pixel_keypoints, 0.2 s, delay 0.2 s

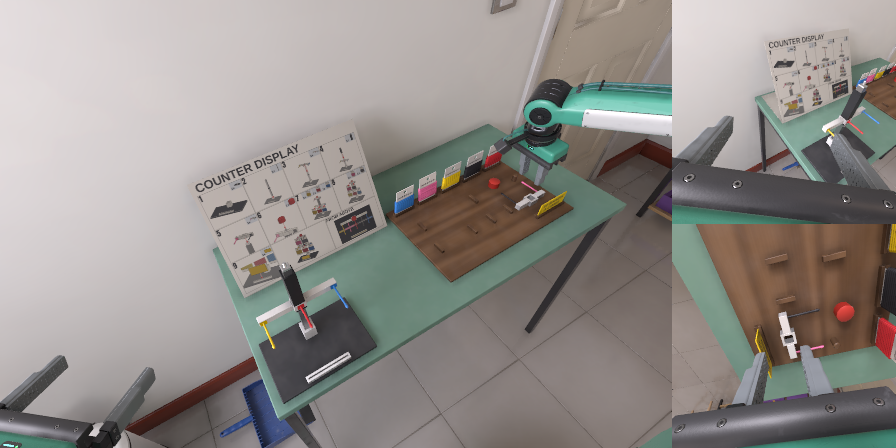R 479 -122 856, 28 56 78, -44 -64 63, 37. L -294 187 436, 12 -41 90, 99 9 -10, 110. Base. Camera 1515, -11 -67 -74

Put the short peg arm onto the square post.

R702388563705447557686430555 L171865502313732501217712501 B500500500
